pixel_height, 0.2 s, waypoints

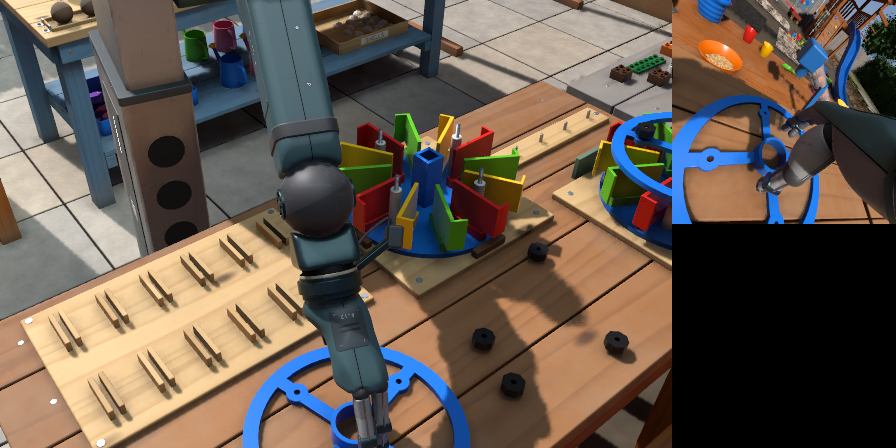R 27 646 466, 0 100 0, 27 0 -96, 80, tips 15 -1 125, 21 94 125, 4 94 125. Base. Camera 680, 0 64 77, 100 0 0

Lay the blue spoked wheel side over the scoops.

R358420017500500500501t500500499i500500500m500500500 B500500500
